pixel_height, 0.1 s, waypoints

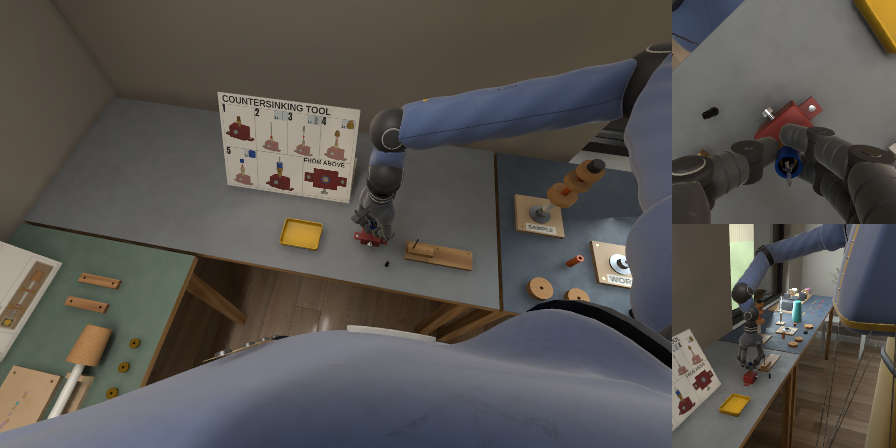R 106 831 415, 0 100 0, -58 0 81, 4, tips 0 -15 175, 15 5 175, -15 17 178. Camera 915, 0 89 46, 100 0 0

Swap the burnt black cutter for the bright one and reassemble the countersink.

R372227085500500500496t500499500i500501500m500499500
